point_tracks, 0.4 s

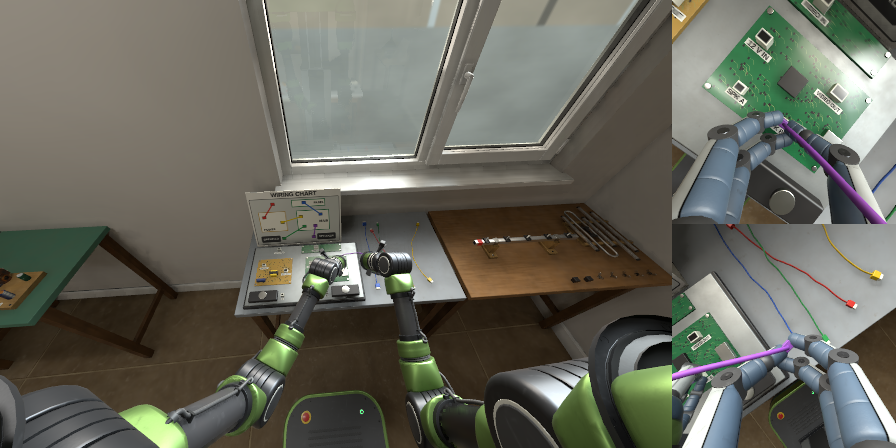R 149 172 866, 20 36 91, 89 31 -32, 0, tips 0 -5 143, 12 13 148, -12 -2 142. L -24 207 951, -17 40 90, 78 -50 37, 0, tips 0 9 144, 12 -9 145, -12 4 141. Base. Camera 1668, 0 -67 -74
0: (371.8, 261.4, 0.757)
1: (371.0, 266.6, 0.869)
2: (375.9, 268.6, 0.863)
3: (0.000, -0.005, 0.143)
4: (0.012, 0.013, 0.148)
5: (-0.012, -0.002, 0.142)
10: (334.2, 265.0, 0.844)
11: (331.2, 270.3, 0.955)
12: (327.4, 273.0, 0.948)
13: (0.000, 0.009, 0.144)
14: (0.012, -0.009, 0.145)
15: (-0.012, 0.004, 0.141)
base: (0.000, 0.000, 0.000)

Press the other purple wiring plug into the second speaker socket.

0: (371.8, 261.3, 0.757)
1: (371.0, 266.6, 0.869)
2: (375.9, 268.5, 0.863)
3: (0.000, 0.022, 0.126)
4: (0.012, -0.018, 0.132)
5: (-0.012, -0.014, 0.134)
10: (334.1, 265.8, 0.849)
11: (331.1, 271.1, 0.960)
12: (327.4, 273.8, 0.953)
13: (0.000, -0.014, 0.132)
14: (0.012, 0.021, 0.125)
15: (-0.012, 0.014, 0.134)
